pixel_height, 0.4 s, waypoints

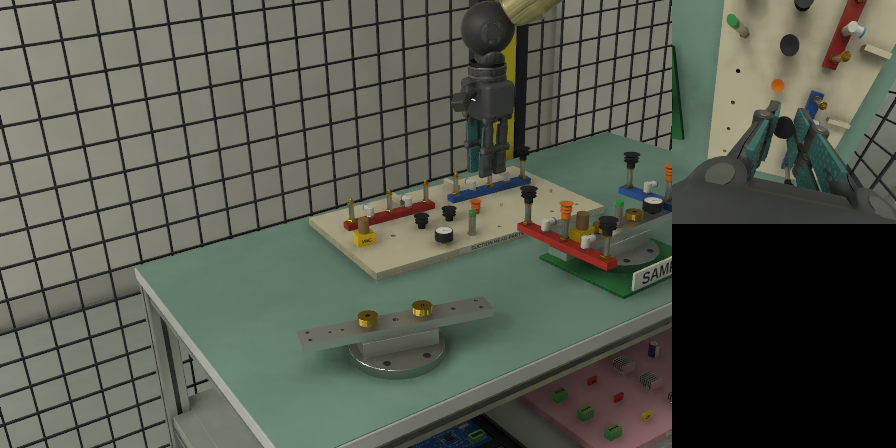R 231 478 1294, 0 100 -1, -45 1 89, 21. Base. Camera 570, -3 41 91, 100 7 0

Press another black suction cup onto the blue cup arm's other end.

R456154102500500500479 B500500500
